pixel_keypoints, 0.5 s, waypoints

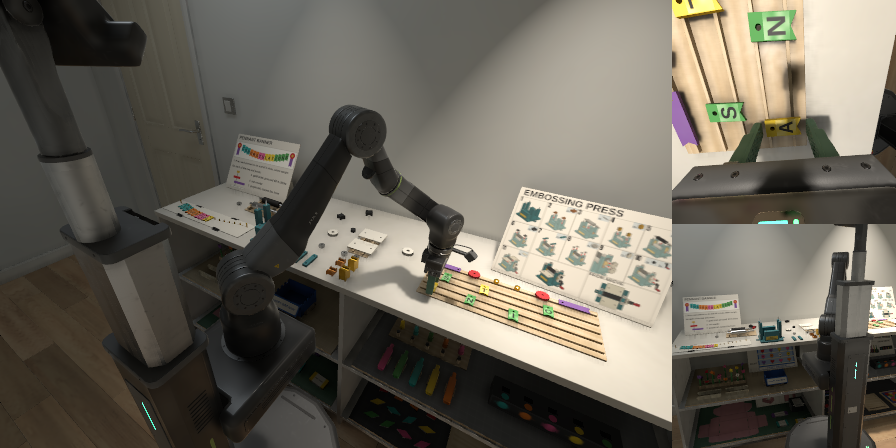R 303 188 955, -1 87 49, -52 41 -75, 57. Base. Camera 654, 1 -87 -49

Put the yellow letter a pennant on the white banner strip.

R602541501597581492592596509 B499501500
